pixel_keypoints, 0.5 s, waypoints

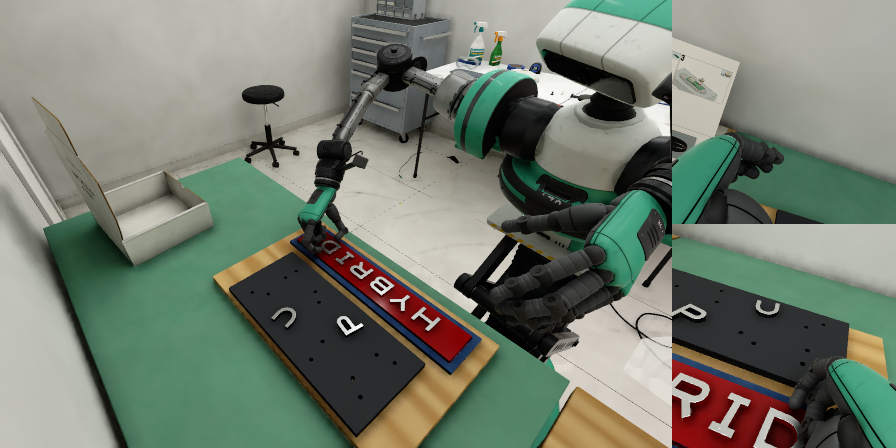R -14 54 797, 30 91 30, -74 42 -53, 27, tips 16 18 107, 16 76 108, 6 44 73, -10 40 62, -22 39 56. L 189 37 383, -74 25 63, 40 -60 70, 96, tips 15 12 123, 21 -106 124, 4 -106 125, -13 -107 122, -28 -104 102. Camera 573, -1 -79 -62

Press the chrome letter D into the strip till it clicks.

R476459496500526494486538498t500503500i501496500m500500501r500500503l501500503 L813512500
